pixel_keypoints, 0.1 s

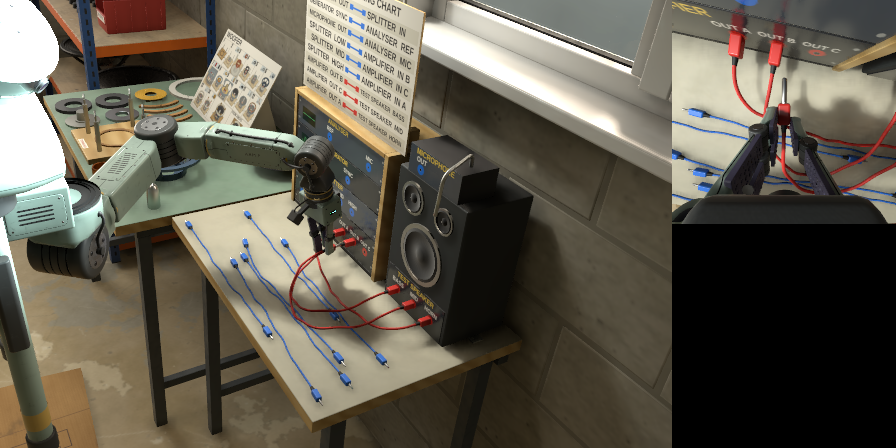R -24 49 1575, 8 77 64, 66 44 -61, 14. Base. Camera 954, 7 -85 -52

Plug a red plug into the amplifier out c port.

R492475499495533495499540500 B500500500
